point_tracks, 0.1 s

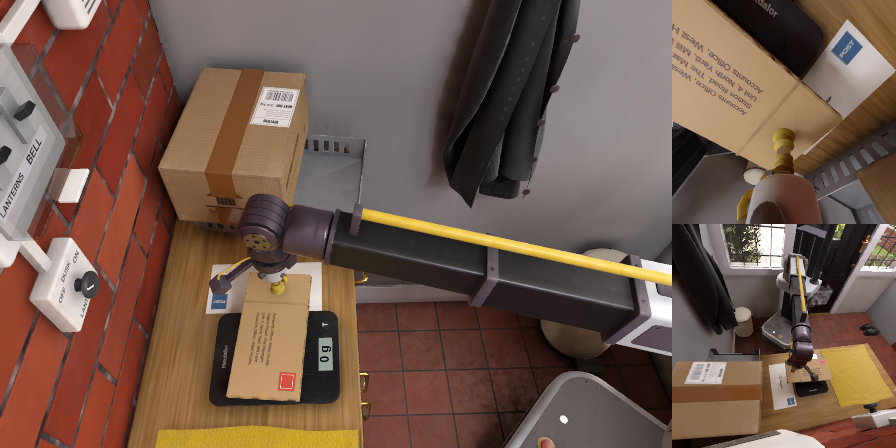R -103 114 871, 1 60 80, -76 -52 40, 0. Camera 1706, 0 -61 -79
0: (268.8, 249.7, 0.775)
1: (280.6, 291.3, 0.867)
2: (272.5, 284.8, 0.875)

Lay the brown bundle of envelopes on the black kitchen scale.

0: (258.0, 267.5, 0.789)
1: (270.4, 306.8, 0.880)
2: (262.0, 300.8, 0.887)
